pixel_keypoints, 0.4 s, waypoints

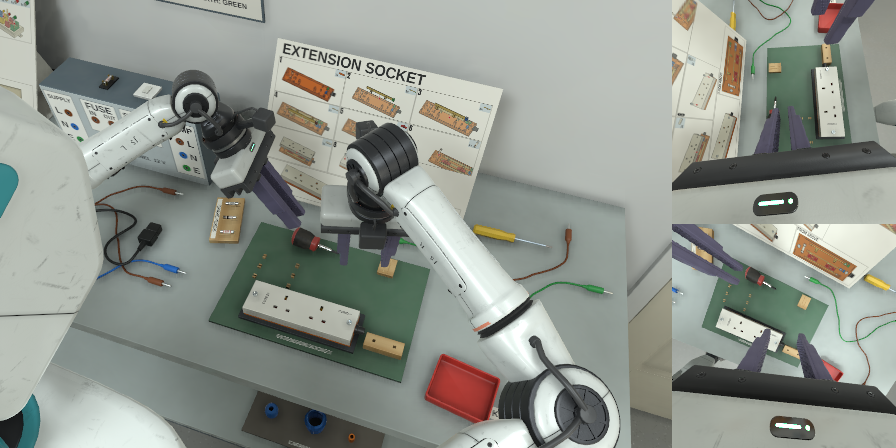R 43 48 794, -2 45 89, 100 4 0, 50. L -72 -14 899, 49 64 59, -21 74 -63, 16. Camera 821, 3 -63 -78

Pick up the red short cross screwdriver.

R557462484515537466550504502 L457435566486519558494498556
